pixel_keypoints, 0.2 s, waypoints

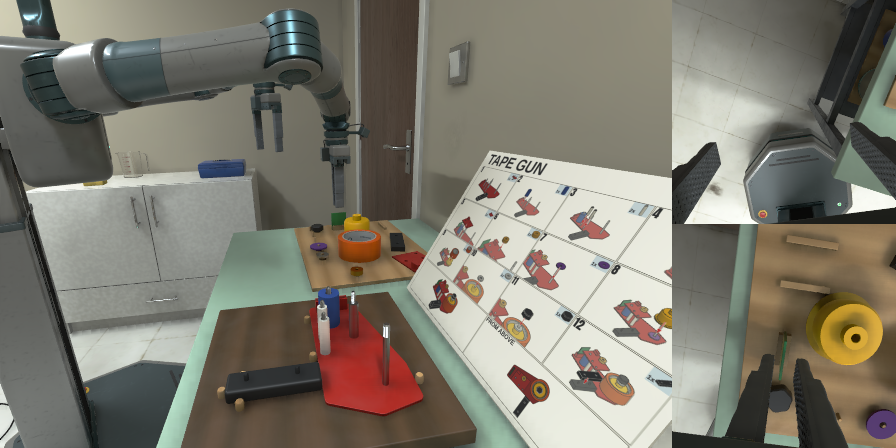R 7 -63 1013, 3 95 30, 20 29 -94, 20. L -224 -258 1164, 3 95 30, 60 22 -77, 128. Base. Camera 334, -3 -95 -30

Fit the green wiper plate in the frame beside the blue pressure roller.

R500406502500466502503471502 L430328501443386500423382500 B500500500
